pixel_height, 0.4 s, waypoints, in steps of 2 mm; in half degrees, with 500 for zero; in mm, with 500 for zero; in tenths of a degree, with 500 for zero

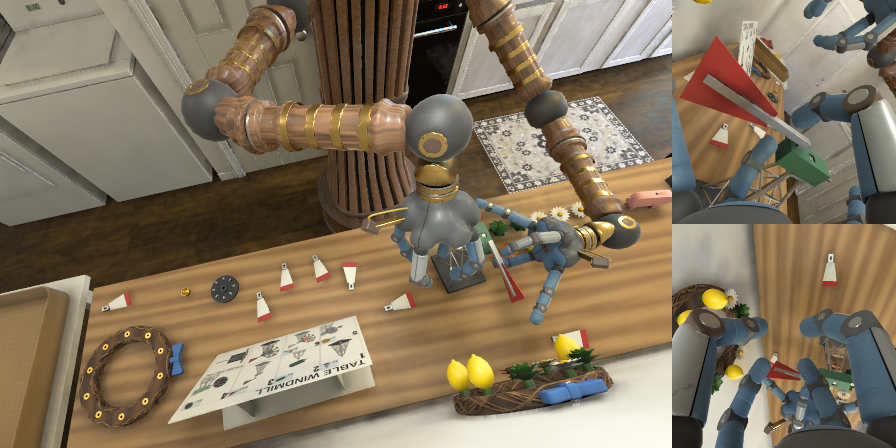R 138 570 203, 12 94 -30, 55 19 82, 56, tips 0 -38 179, 37 0 179, 0 37 178, -37 0 179. L 312 693 260, -98 -1 -19, 1 -100 0, 30, tips 0 25 163, 145 0 159, 0 -25 163, -145 0 158. Base. Camera 1754, -8 88 46, 100 9 0

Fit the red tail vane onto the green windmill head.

R434263592500500500501t500499499i501500499m500500500r499501499 L498256530503498489501t500500500i501500500m500500500r498500499
